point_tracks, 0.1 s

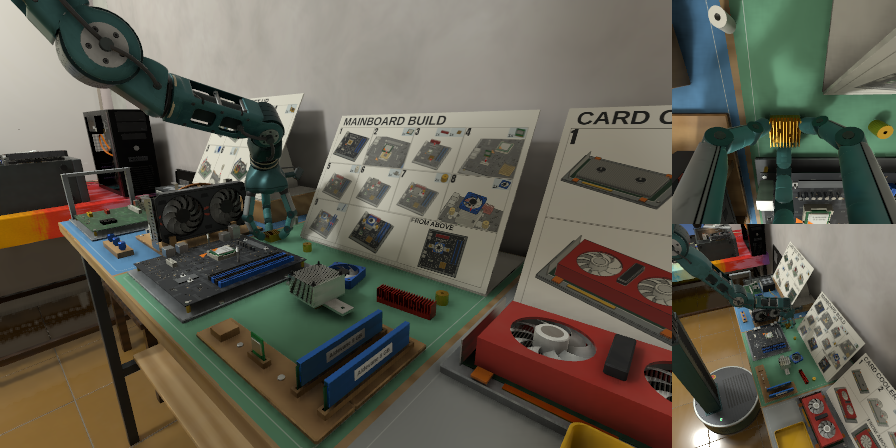R -149 16 788, 3 96 29, 27 27 -92, 36, tips 0 -26 154, 25 15 154, -20 12 153. Base. Camera 1060, -2 -96 -29
0: (264.7, 177.3, 0.754)
1: (268.0, 226.7, 0.814)
2: (270.4, 233.9, 0.762)
3: (0.000, -0.026, 0.154)
4: (0.025, 0.015, 0.154)
5: (-0.020, 0.012, 0.153)
base: (0.000, 0.000, 0.000)

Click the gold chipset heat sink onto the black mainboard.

0: (264.6, 177.6, 0.754)
1: (268.2, 228.0, 0.807)
2: (269.9, 233.2, 0.769)
3: (0.000, -0.021, 0.150)
4: (0.016, 0.009, 0.148)
5: (-0.016, 0.009, 0.149)
